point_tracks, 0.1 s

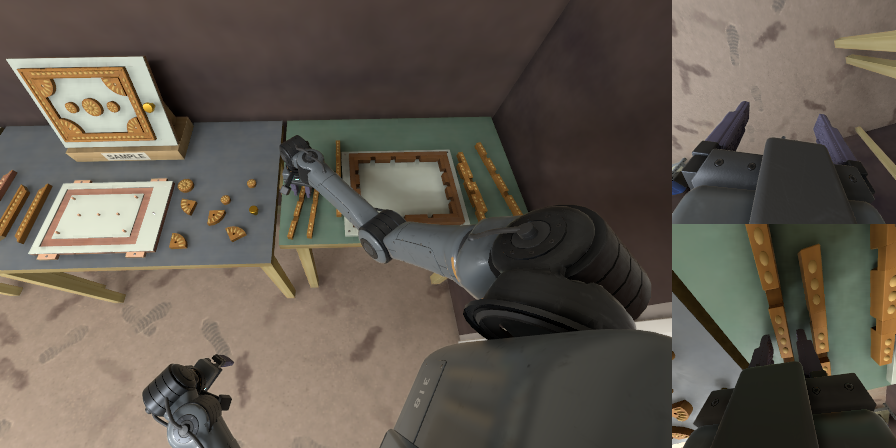R -117 -114 943, 0 44 90, 98 17 -8, 35. L -319 409 702, 0 44 90, 54 -76 37, 94. Base. Head -58 64. Camera 1638, 0 -44 -90
0: (297.6, 169.5, 0.836)
1: (294.1, 189.5, 0.945)
2: (309.3, 192.0, 0.941)
10: (191.3, 383.5, 0.595)
11: (228.2, 358.5, 0.724)
12: (197.6, 400.8, 0.681)
base: (0.000, 0.000, 0.000)
head: (-1.005, 1.116)

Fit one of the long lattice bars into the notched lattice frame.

0: (297.8, 170.8, 0.841)
1: (299.1, 191.2, 0.949)
2: (304.7, 192.2, 0.948)
10: (191.3, 383.4, 0.595)
11: (228.2, 358.4, 0.724)
12: (197.5, 400.7, 0.681)
